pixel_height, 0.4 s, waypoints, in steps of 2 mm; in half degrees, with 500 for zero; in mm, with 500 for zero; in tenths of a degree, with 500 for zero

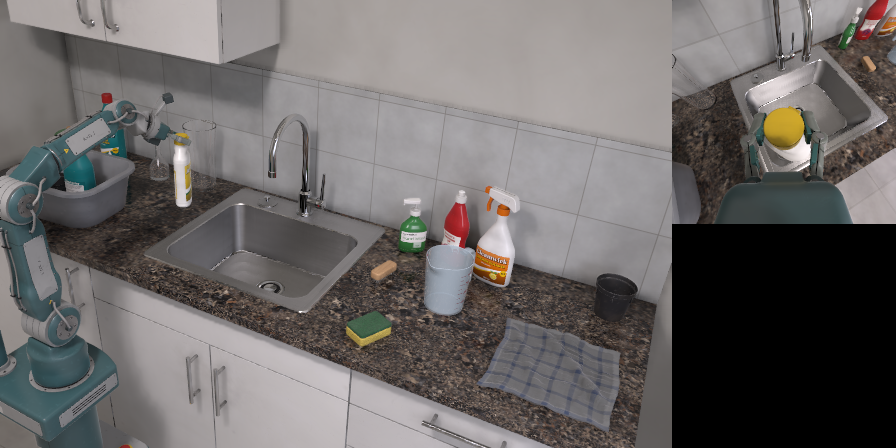R -402 714 1740, 68 52 52, 60 0 -80, 38. Base. Camera 2088, 2 49 87, 100 -5 0

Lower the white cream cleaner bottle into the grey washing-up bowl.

R182138688500500500462 B497576499
